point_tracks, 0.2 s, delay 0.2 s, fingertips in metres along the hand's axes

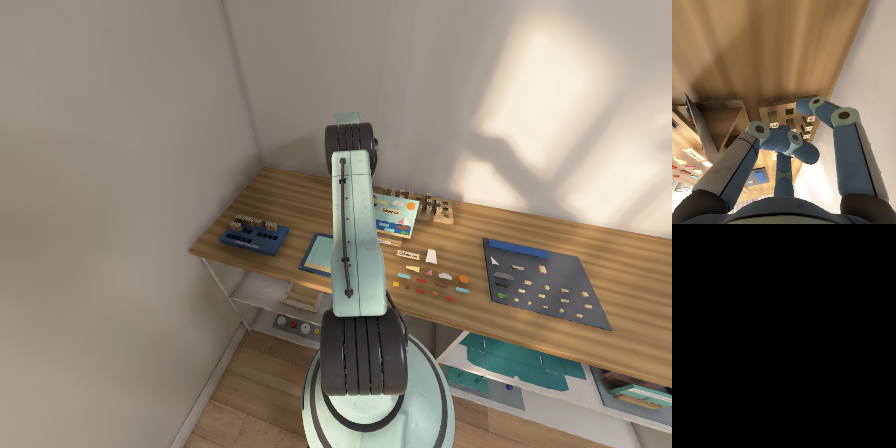R 105 -172 1021, 27 58 77, 69 -67 26, 35, tips 0 28 102, 21 12 147, -21 12 147. Base. Head -73 46. Camera 728, 0 -70 -72
0: (354.4, 158.6, 0.929)
1: (356.0, 185.5, 1.014)
2: (364.9, 177.1, 1.028)
3 thumb: (0.000, 0.028, 0.102)
4 index: (0.021, 0.012, 0.147)
5 middle: (-0.021, 0.012, 0.147)
base: (0.000, 0.000, 0.000)
head: (-1.283, 0.801)

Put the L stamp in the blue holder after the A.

0: (381.6, 159.6, 0.934)
1: (383.1, 185.4, 1.021)
2: (395.3, 179.0, 1.015)
4 index: (0.020, 0.011, 0.147)
head: (-1.281, 0.800)
